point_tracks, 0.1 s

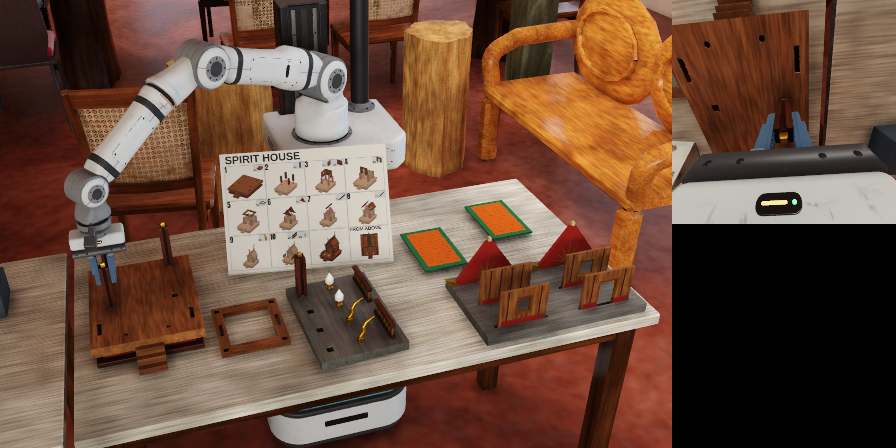R -507 118 1678, 2 85 52, -96 16 -23, 21. Base. Camera 1105, -2 -85 -52
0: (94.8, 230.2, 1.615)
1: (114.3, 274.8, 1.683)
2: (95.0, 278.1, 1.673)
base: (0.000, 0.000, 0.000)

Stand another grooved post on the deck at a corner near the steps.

0: (94.7, 230.4, 1.615)
1: (117.6, 274.3, 1.684)
2: (91.7, 278.7, 1.671)
